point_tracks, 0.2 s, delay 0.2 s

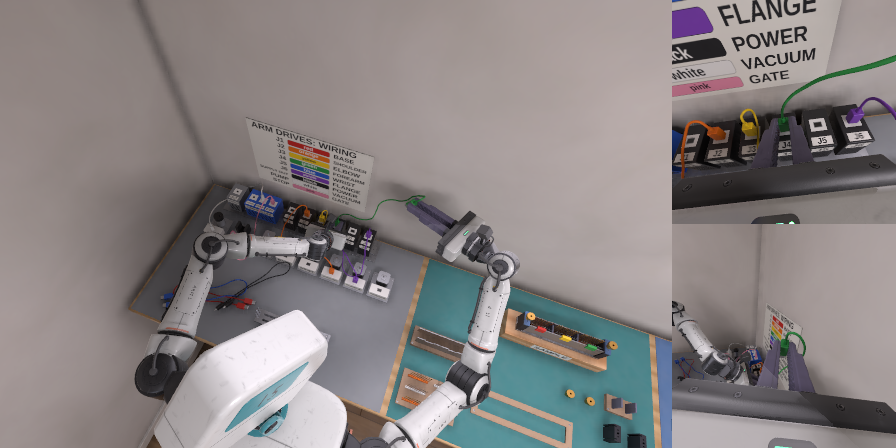R 207 -48 980, -69 -55 46, 72 -59 37, 13. L 4 0 1350, 25 -28 93, 94 31 -16, 17. Base. Camera 1274, 3 -51 -86
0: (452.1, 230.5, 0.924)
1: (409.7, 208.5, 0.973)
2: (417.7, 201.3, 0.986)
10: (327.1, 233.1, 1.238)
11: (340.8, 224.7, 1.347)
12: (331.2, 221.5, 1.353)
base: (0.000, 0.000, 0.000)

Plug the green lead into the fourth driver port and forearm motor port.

0: (452.1, 230.5, 0.924)
1: (411.3, 207.0, 0.976)
2: (416.2, 202.7, 0.983)
10: (327.3, 233.1, 1.238)
11: (342.8, 225.4, 1.345)
12: (329.3, 220.9, 1.353)
